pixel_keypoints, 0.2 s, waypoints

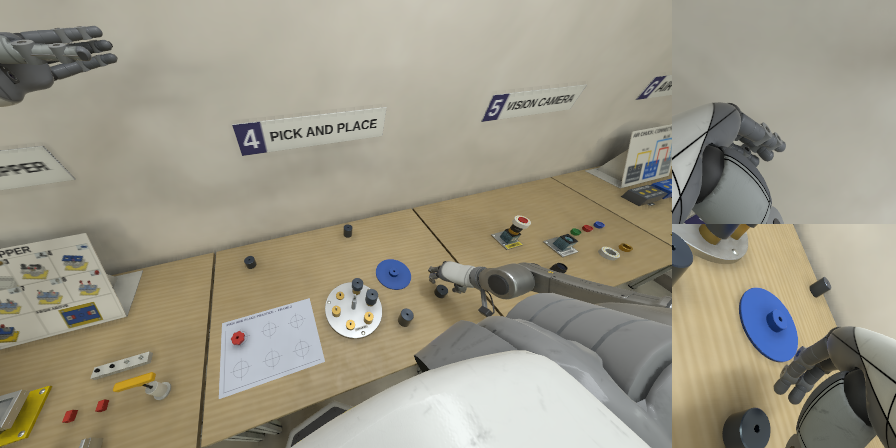R 376 209 775, 19 51 84, -77 -45 45, 53, tips 13 16 134, 26 85 136, 6 86 135, -11 43 71. L -382 -277 343, 90 -37 24, 43 63 -64, 104, tips 9 10 133, 25 -112 135, 7 -113 135, -11 -113 131. Camera 761, 0 -70 -71

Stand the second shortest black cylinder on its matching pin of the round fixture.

R616573500616597503599582497t499500500i500500500m500500500r500500500 L153252500238237500261223499
